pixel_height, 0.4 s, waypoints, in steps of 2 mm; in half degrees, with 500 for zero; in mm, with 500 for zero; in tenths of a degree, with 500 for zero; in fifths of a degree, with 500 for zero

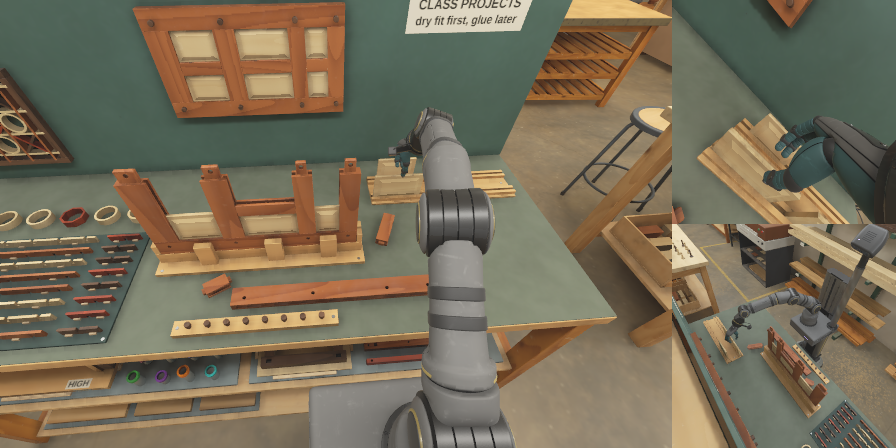R 181 527 679, 0 100 0, -8 0 100, 28, tips 13 18 105, 20 60 105, 6 59 106. Base. Head -5 48. Camera 1493, 0 74 67, 100 0 0

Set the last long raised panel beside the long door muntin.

R398179463501500500501t500500500m500499500 B500500500 E499500
